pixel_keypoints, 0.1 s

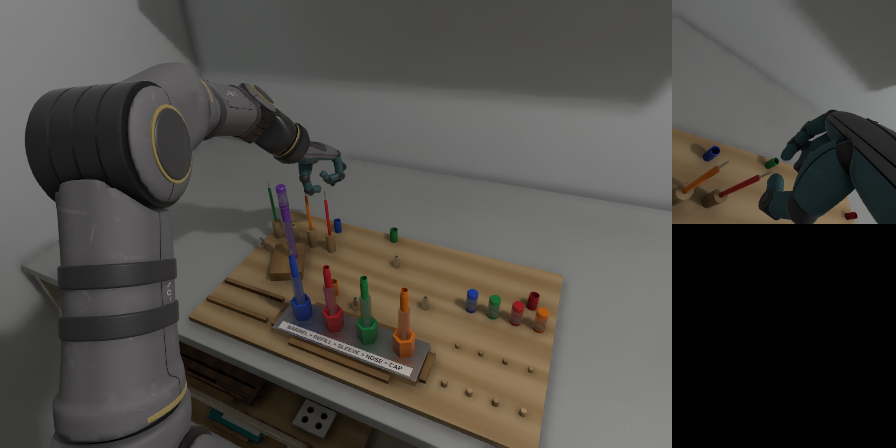R -17 -61 763, 14 78 61, 83 -43 36, 9, tips 14 24 91, 15 55 92, 5 36 62. Base. Camera 1354, -9 -80 -59

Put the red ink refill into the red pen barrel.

R479363507t500500500i500499500m500500500 B500500500
